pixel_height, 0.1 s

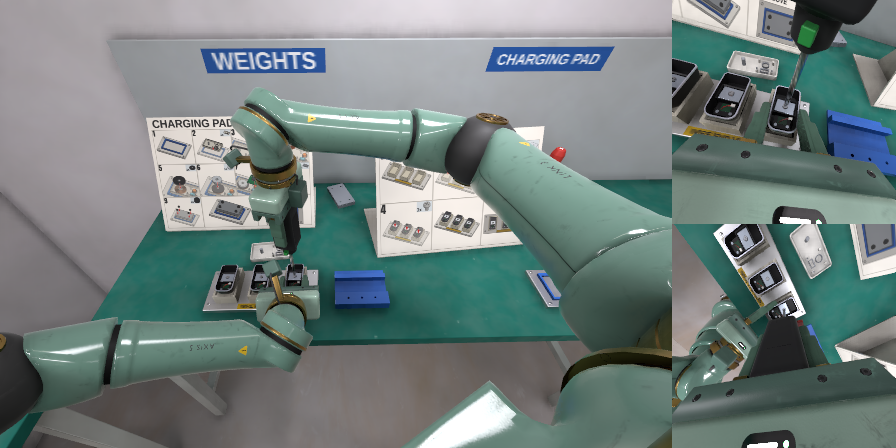R -94 381 370, 0 100 1, 24 -1 97, 42. L -92 521 351, -5 53 84, 100 1 6, 38. Base. Head -29 44. Camera 577, 0 70 71, 100 0 0

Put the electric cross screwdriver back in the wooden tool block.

R285231193499502500490 L293280055500499499491 B500500500 E500500
